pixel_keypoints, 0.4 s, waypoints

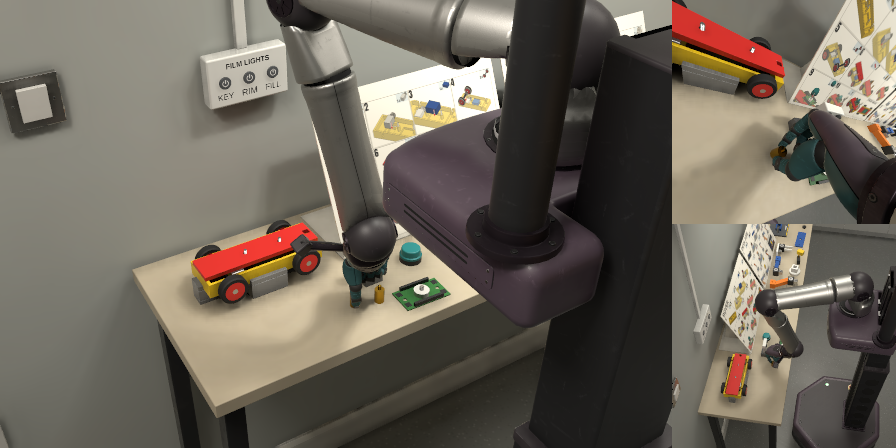R 34 121 1323, 0 82 57, -1 -57 82, 5, tips 15 31 125, 16 59 126, 6 44 68, -10 40 60, -21 39 54. Base. Camera 884, -1 -82 -57

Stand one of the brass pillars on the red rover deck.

R498462476500556479498545476t501510497i502489496m500500496r500501497l500501497 B500500500
